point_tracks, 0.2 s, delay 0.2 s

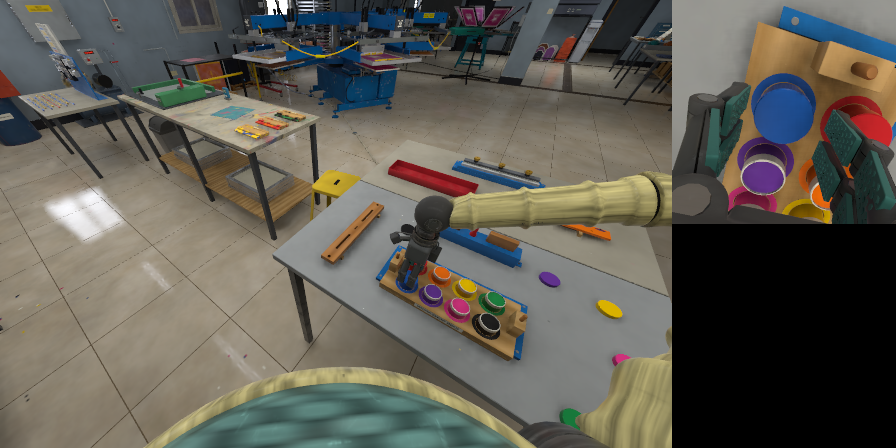R 227 144 705, -1 72 69, 58 -56 59, 66. Base. Head -4 43. Camera 680, 0 -73 -69
0: (420.5, 244.3, 0.622)
1: (404.3, 280.5, 0.679)
2: (415.5, 261.2, 0.730)
base: (0.000, 0.000, 0.000)
head: (-0.078, 0.758)

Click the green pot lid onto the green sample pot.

0: (422.0, 240.0, 0.610)
1: (405.5, 277.2, 0.667)
2: (416.8, 257.8, 0.718)
head: (-0.076, 0.758)
